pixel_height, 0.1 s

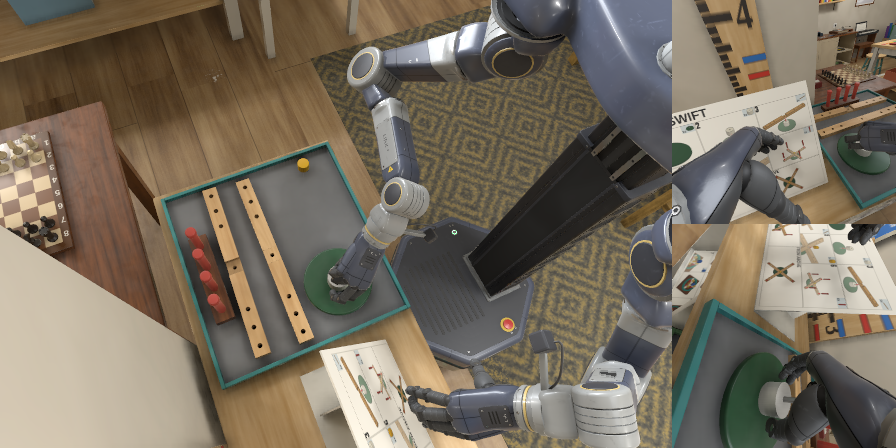R 49 935 276, -49 87 8, -17 0 -98, 56, tips 15 11 124, 24 81 125, 6 82 126, -10 42 59, -22 40 54. L 208 775 60, -19 88 43, 91 0 41, 96, tips 15 12 123, 21 -106 124, 4 -106 125, -13 -107 122, -28 -104 102. Base. Camera 985, 4 92 39, 100 -4 0

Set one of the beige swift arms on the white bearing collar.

R340276051500500500501t500500500i500501500m500501500r500500504l500500502 L444378209 B500500500
